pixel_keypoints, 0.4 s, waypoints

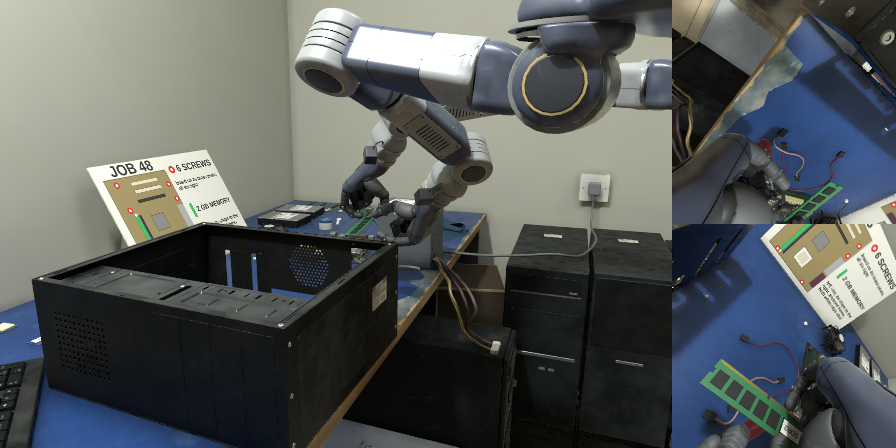R 71 -10 1111, 27 88 39, -86 4 52, 14, tips 17 26 107, 18 66 108, 6 44 66, -10 42 59, -22 40 53. L 86 1 1044, -76 0 65, -26 -92 -30, 16, tips 15 -25 124, 15 -69 126, 6 -43 75, -10 -40 66, -21 -39 59. Base. Camera 411, -2 -97 -24

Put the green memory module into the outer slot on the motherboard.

R518413500537491503529492497t500502499i501495498m500500500r500500500l501500501 L582505522528486519533515521t500500500i499500500m500500500r500500499l500500500 B500500500
